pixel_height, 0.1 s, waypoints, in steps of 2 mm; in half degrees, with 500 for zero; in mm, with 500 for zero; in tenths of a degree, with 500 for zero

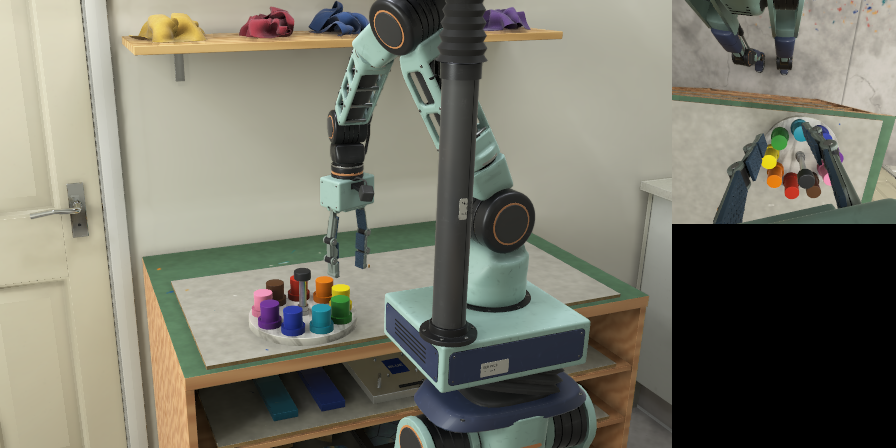R 22 565 1441, 0 100 -1, -75 0 -66, 62. Base. Camera 1607, 0 32 95, 100 0 0

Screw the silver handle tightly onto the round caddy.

done
